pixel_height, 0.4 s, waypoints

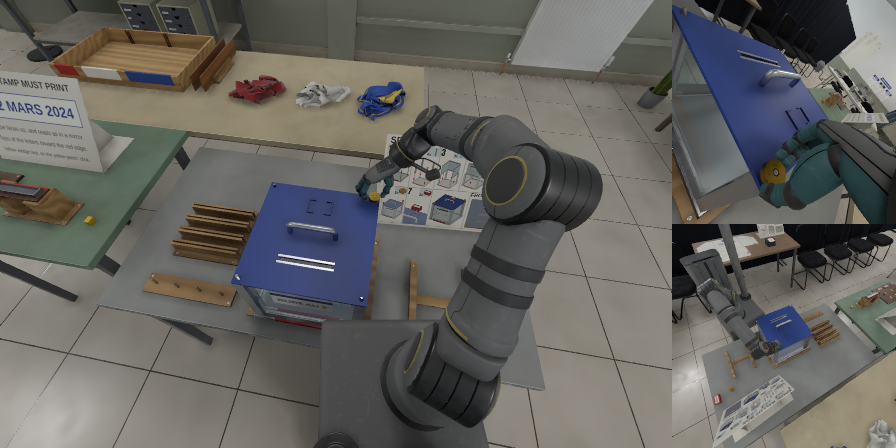R 98 557 463, -1 100 0, -98 -1 -17, 31, tips 13 17 104, 17 61 105, 4 61 105. Base. Head 0 56. Camera 819, 0 83 56, 100 0 0

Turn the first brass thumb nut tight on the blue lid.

R374195260499415498499t499501500i500501500m499499499 B501500500
